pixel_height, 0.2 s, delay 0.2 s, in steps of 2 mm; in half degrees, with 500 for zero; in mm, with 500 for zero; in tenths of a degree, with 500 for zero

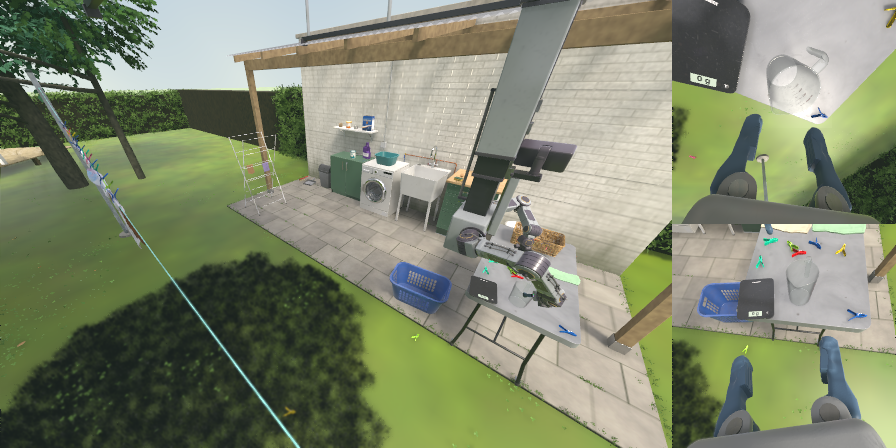R 999 917 759, 35 70 62, 92 -14 -37, 72. L 1173 984 1055, 19 96 -20, 89 -26 -38, 46. Base. Camera 2015, 0 53 85, 100 1 0

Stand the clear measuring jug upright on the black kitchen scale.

R535296549 L516275475513501500500
